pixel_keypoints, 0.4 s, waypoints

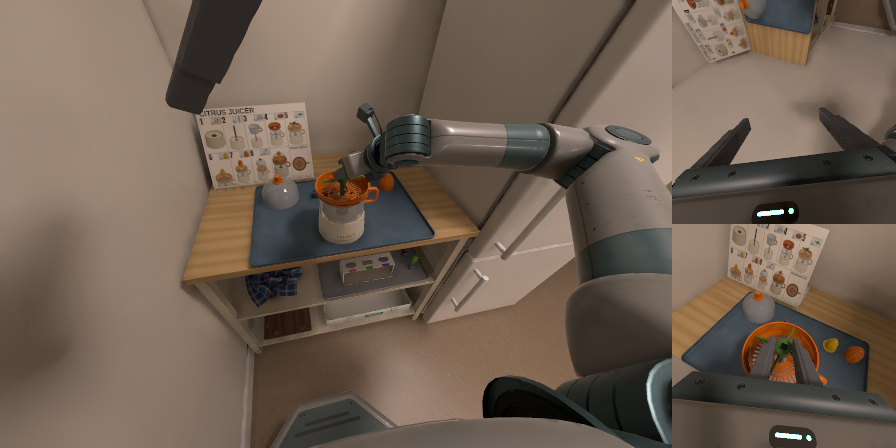R 19 -140 621, -39 0 92, 85 -38 36, 31. L -136 -168 191, -69 31 65, 26 95 -17, 128. Base. Head -12 45. Camera 569, 0 -70 -71

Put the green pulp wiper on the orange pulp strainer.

R526428554502443554508439536 L393063501 B500500500
